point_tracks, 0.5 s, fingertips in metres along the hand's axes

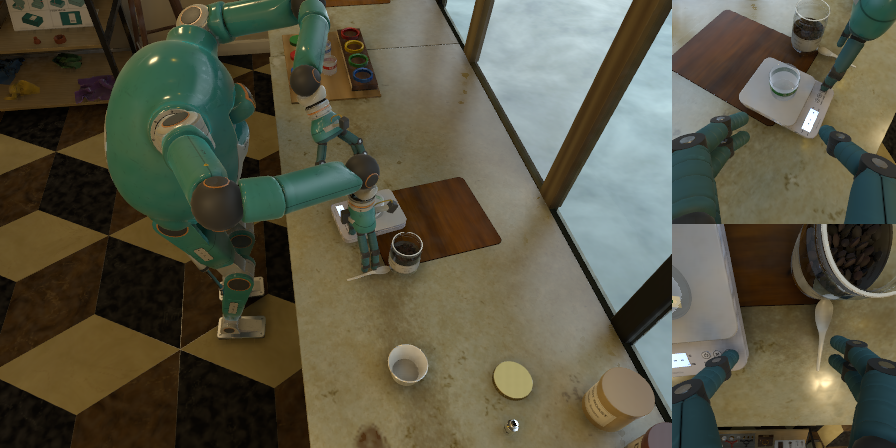R 58 55 1167, 3 69 73, 30 69 -66, 101, tips 0 -59 145, 12 58 147, -12 58 147. L 26 -136 1232, 42 84 34, -72 53 -44, 77, tips 0 48 145, 12 -47 147, -12 -46 146. Base. Camera 983, 1 -63 -78
0: (360.2, 210.7, 1.079)
1: (351.4, 228.7, 1.206)
2: (368.6, 265.5, 1.127)
3 thumb: (0.000, -0.059, 0.145)
4 index: (0.012, 0.058, 0.147)
5 middle: (-0.012, 0.058, 0.147)
10: (324.9, 124.4, 1.192)
11: (331.1, 177.9, 1.211)
12: (359.0, 159.0, 1.254)
13 thumb: (0.000, 0.048, 0.145)
14 index: (0.012, -0.047, 0.147)
15 middle: (-0.012, -0.046, 0.146)
base: (0.000, 0.000, 0.000)

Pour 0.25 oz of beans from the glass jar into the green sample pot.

0: (359.9, 202.8, 1.054)
1: (352.8, 221.5, 1.182)
2: (370.4, 258.8, 1.102)
3 thumb: (0.000, -0.060, 0.146)
10: (325.2, 124.6, 1.193)
11: (331.4, 178.1, 1.212)
12: (359.3, 159.2, 1.254)
14 index: (0.012, -0.047, 0.146)
15 middle: (-0.012, -0.047, 0.146)
